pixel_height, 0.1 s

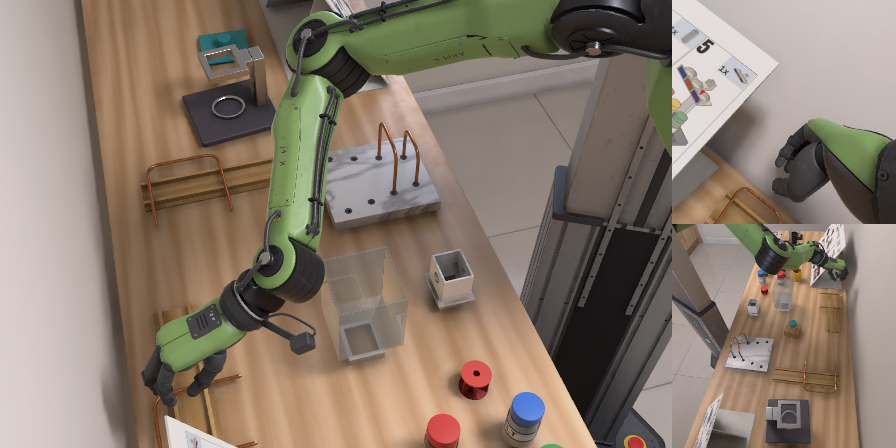R -198 918 518, -27 96 -10, -89 -29 -36, 15, tips 15 32 124, 24 62 126, 6 62 125, -10 40 66. Base. Camera 1067, 0 76 66, 100 0 0

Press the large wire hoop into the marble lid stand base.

R157396125500507499501t500500500m500500500r500500500 B500500500
